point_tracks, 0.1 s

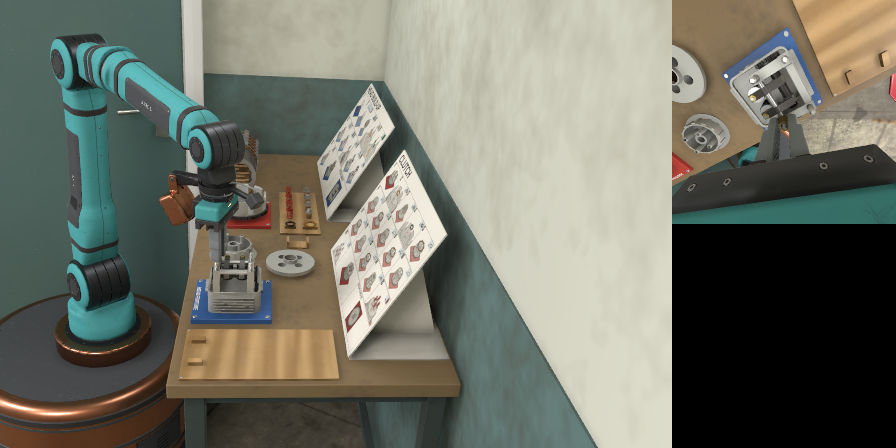R -233 56 1365, -7 90 43, -22 41 -89, 13. Camera 776, 7 -90 -44
0: (216.5, 195.7, 1.313)
1: (220.1, 247.6, 1.380)
2: (213.9, 255.1, 1.351)

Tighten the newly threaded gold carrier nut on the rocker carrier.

0: (216.5, 196.0, 1.313)
1: (218.8, 249.3, 1.374)
2: (215.1, 253.8, 1.356)
